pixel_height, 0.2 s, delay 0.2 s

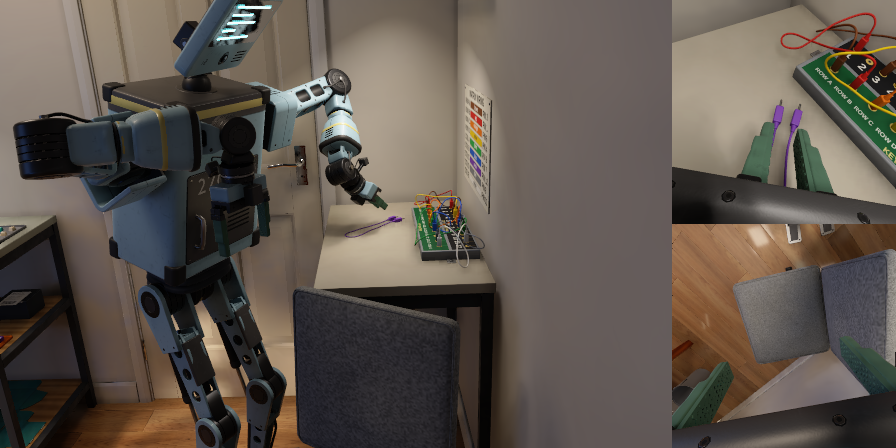R -201 390 1097, 0 100 0, 53 0 85, 110. L 110 569 1865, 59 67 45, 62 -3 -78, 22. Base. Camera 637, -2 32 95, 100 6 0

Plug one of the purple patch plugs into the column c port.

R244239247 L380206057503501501500 B500500500
